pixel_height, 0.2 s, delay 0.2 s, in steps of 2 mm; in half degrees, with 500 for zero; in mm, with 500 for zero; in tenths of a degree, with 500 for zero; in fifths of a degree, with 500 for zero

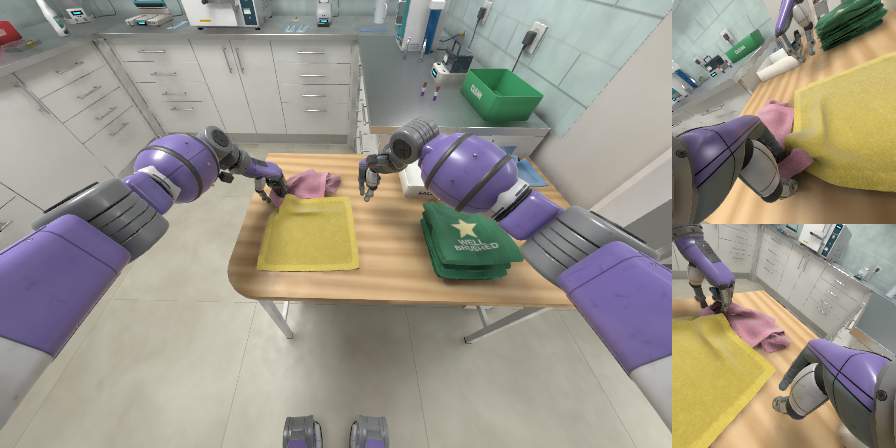R 80 435 450, -9 98 -15, -33 11 94, 3, tips 15 34 124, 16 60 125, 6 43 74, -10 40 66. L -186 488 492, 2 100 -3, -87 0 -50, 16, tips 15 -25 124, 15 -69 125, 6 -43 74, -10 -40 66. Base. Head 0 52. Camera 1311, 0 78 62, 100 0 0

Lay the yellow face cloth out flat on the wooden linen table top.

R364193438500500500501t500501500i500500500m500500500r500500501 L271190426501485496501t500501500i500499500m500500500r500500500 B500500500
